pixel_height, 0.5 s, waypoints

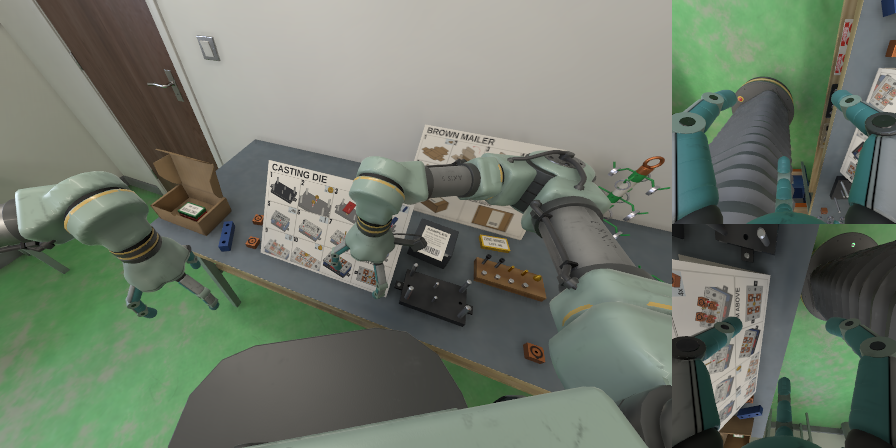R 64 466 282, -1 100 0, -65 0 -76, 104, tips 0 -60 147, 51 30 147, -51 30 147. L -303 452 221, 0 100 0, -13 0 99, 116, tips 0 66 147, 57 -33 147, -57 -33 146. Base. Head -8 48. Camera 651, 0 74 67, 100 0 0

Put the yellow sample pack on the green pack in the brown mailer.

R412265189500488499506t500497500i503501500m497501500 L185291199500500500499t500499500i500500500m500500500 B500500499 E500500
